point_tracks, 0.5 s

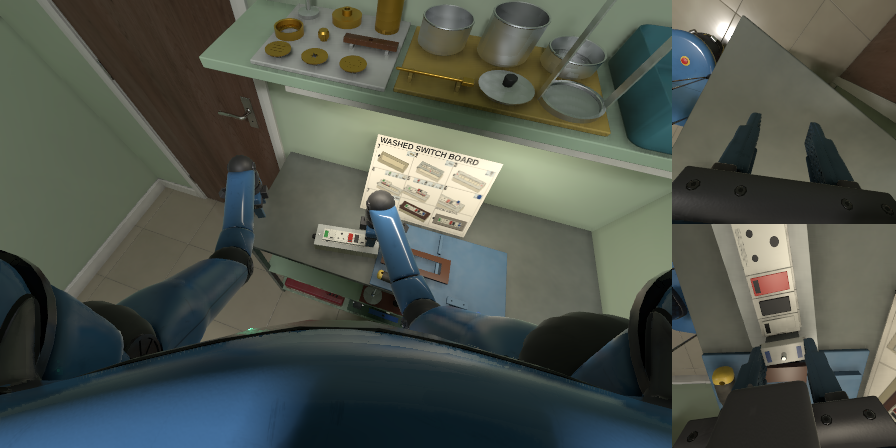R 124 48 911, 0 47 88, 17 -87 46, 44. L -276 -59 948, 0 47 88, -12 -88 47, 50. Base. Camera 1752, 0 -47 -88
0: (374.5, 220.3, 0.805)
1: (368.9, 244.6, 0.896)
2: (370.9, 228.5, 0.926)
10: (251.0, 187.9, 0.842)
11: (260.5, 199.2, 0.964)
12: (260.3, 215.2, 0.932)
base: (0.000, 0.000, 0.000)

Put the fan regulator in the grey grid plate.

0: (373.8, 221.1, 0.812)
1: (368.5, 243.3, 0.907)
2: (370.1, 230.9, 0.930)
